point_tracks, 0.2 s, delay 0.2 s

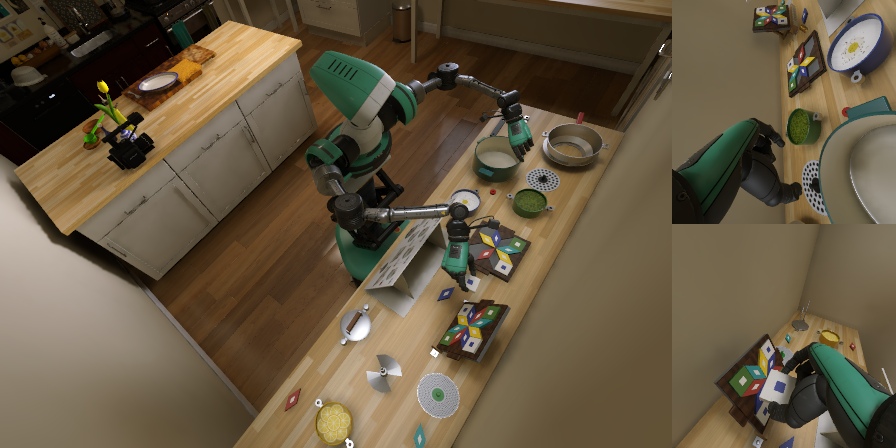R 407 175 1004, 49 71 51, -55 70 -45, 29, tips 15 16 124, 15 75 125, 6 45 62, -10 42 56, -22 42 51. L 752 -290 1337, 61 50 62, 17 -84 51, 39, tips 15 -10 124, 15 -84 125, 6 -43 74, -10 -41 66, -22 -39 59. Base. Camera 1260, -19 -54 -82
0: (456.4, 254.3, 0.943)
1: (471.1, 274.1, 1.015)
2: (465.3, 286.6, 0.993)
3: (0.015, 0.016, 0.124)
4: (0.015, 0.075, 0.125)
5: (0.006, 0.045, 0.062)
6: (-0.010, 0.042, 0.056)
7: (-0.022, 0.042, 0.051)
10: (511.6, 132.1, 1.263)
11: (519.0, 146.5, 1.352)
12: (520.8, 157.1, 1.322)
13: (0.015, -0.010, 0.124)
14: (0.015, -0.084, 0.125)
15: (0.006, -0.043, 0.074)
16: (-0.010, -0.041, 0.066)
17: (-0.022, -0.039, 0.059)
base: (0.000, 0.000, 0.000)

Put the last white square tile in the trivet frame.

0: (456.1, 254.1, 0.943)
1: (470.1, 275.8, 1.011)
2: (466.0, 284.4, 0.996)
3: (0.016, 0.031, 0.122)
4: (0.017, 0.060, 0.122)
5: (0.006, 0.045, 0.063)
6: (-0.010, 0.042, 0.057)
7: (-0.021, 0.041, 0.051)
10: (511.5, 132.0, 1.263)
11: (518.9, 146.4, 1.352)
12: (520.7, 157.0, 1.322)
15: (0.006, -0.044, 0.074)
17: (-0.021, -0.039, 0.059)
base: (-0.037, 0.085, 0.033)
